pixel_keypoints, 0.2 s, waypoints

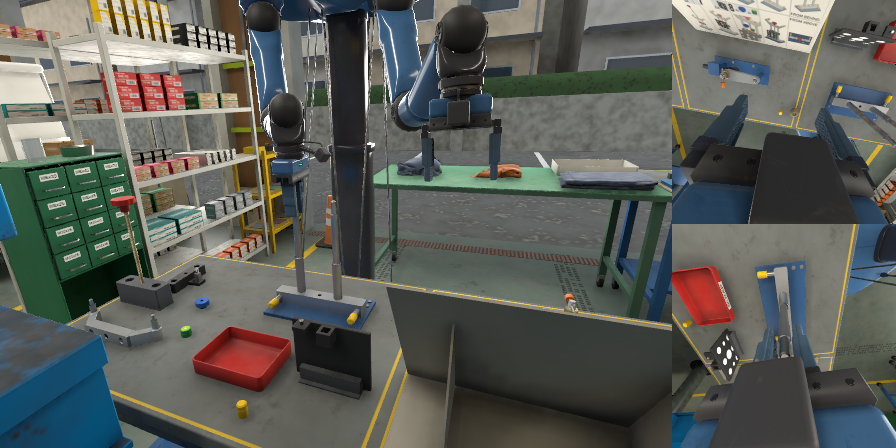R -98 -34 856, 4 95 32, 32 -31 90, 24. L 211 -86 617, 6 98 19, -91 -3 40, 94. Base. Camera 1231, -4 -95 -31

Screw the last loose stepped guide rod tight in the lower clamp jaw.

R454401499458481498458473501 L623314500 B500500500
